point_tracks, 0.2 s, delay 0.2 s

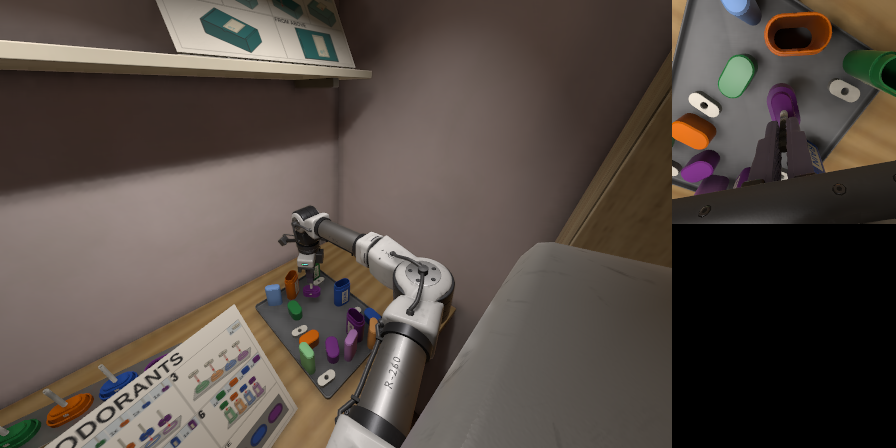R -84 179 742, 0 86 51, 9 -51 86, 7. Base. Head -42 31. Camera 650, 0 -86 -51
0: (307.5, 247.9, 0.680)
1: (308.9, 279.9, 0.730)
2: (310.5, 274.0, 0.753)
base: (0.000, 0.000, 0.000)
head: (-0.740, 0.534)

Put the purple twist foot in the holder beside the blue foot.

0: (287.6, 235.7, 0.624)
1: (291.1, 271.2, 0.674)
2: (292.4, 265.2, 0.697)
